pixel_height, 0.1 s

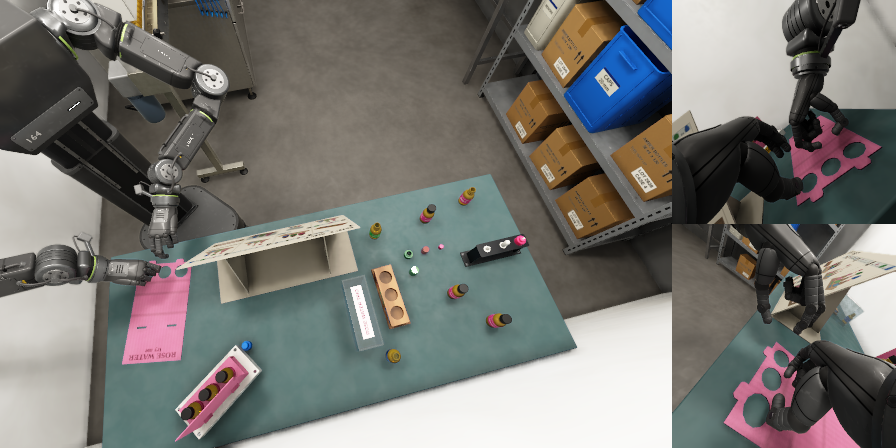R -524 817 193, -1 100 5, 100 1 4, 14, tips 14 21 91, 14 58 92, 5 37 62, -8 34 52, -19 34 47. L -466 777 247, -5 86 -50, -7 50 87, 34, tips 13 -16 104, 20 -63 105, 5 -63 105, -8 -33 55, -18 -32 50. Base. Camera 853, -1 93 38, 100 1 0

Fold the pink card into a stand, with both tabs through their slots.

R150271029495504498501t500499500i500500500m500500500r500500501l500500501 L167251074500501500501t500500500i500500500m500500500r500500500l500500500 B500500500
